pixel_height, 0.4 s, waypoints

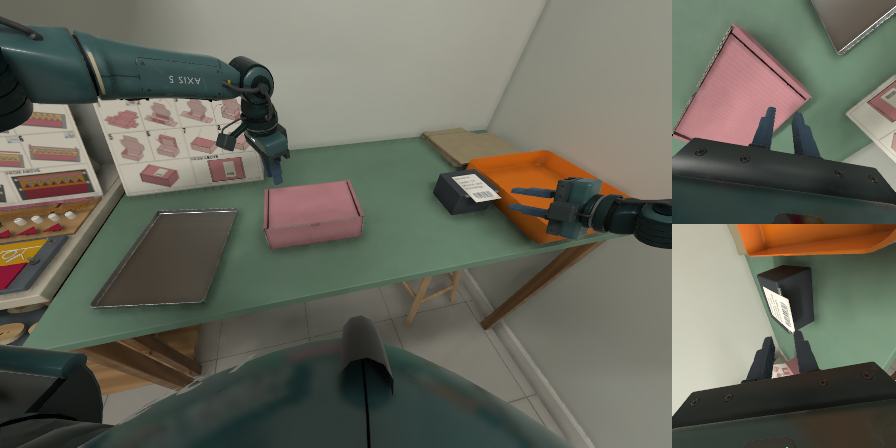R 422 341 412, -43 42 80, 9 90 -43, 28. L -151 319 475, -2 99 11, -64 -10 76, 25. Base. Head 5 46. Camera 461, 0 72 70, 100 0 0

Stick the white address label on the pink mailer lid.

R500201087514500503500 L273174142500500500501 B500500500
